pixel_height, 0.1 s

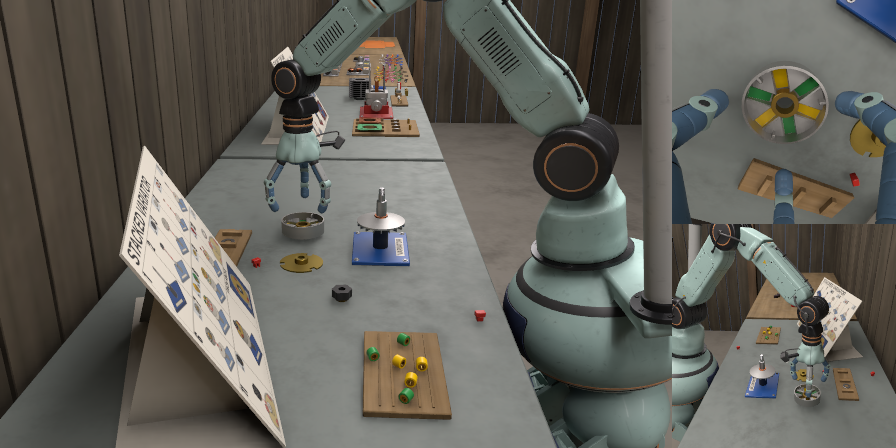R -75 437 1232, 1 100 0, -11 0 -99, 96, tips 0 -58 147, 47 27 147, -47 27 147. Base. Camera 512, 0 37 93, 100 0 0

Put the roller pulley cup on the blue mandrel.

R300201072500500500509t500498499i505503500m495503500 B500500500
